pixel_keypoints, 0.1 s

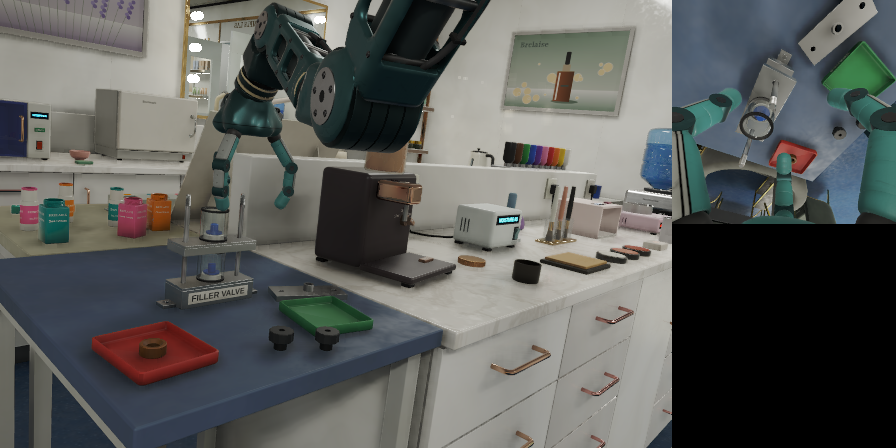R -141 -41 808, -11 98 18, 66 21 -72, 96, tips 0 -56 152, 49 28 152, -48 28 152. Camera 1160, 11 -98 -18

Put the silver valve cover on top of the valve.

R442369537418474535454495536t500500500i500500500m499500500
